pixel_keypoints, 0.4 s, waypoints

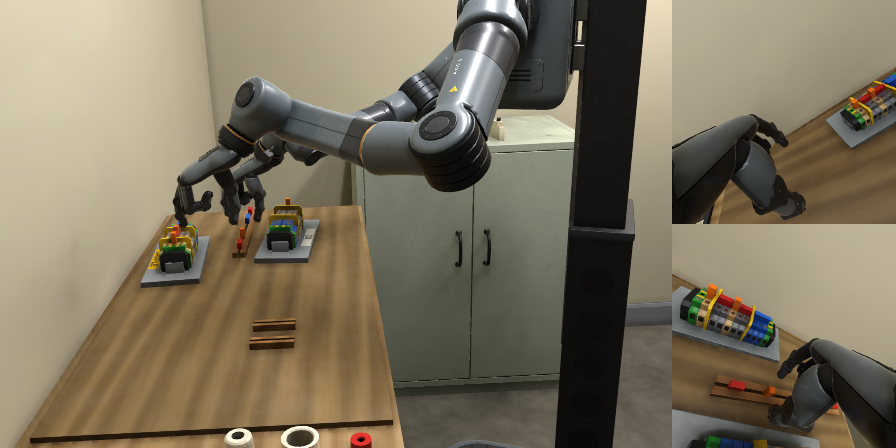R -198 -21 1521, 5 94 34, -93 -8 35, 23, tips 17 19 123, 26 74 125, 6 44 75, -13 40 67. L -220 -8 1194, 4 94 33, 99 -8 13, 46, tips 16 -3 123, 27 -89 125, 6 -44 74, -13 -40 66. Base. Camera 546, -5 -94 -33

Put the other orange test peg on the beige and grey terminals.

R402415507414496507398493505t500505500i499495500m500500500r500500500 L364389500392489500350494500t500500500i500500500m500500500r500500500
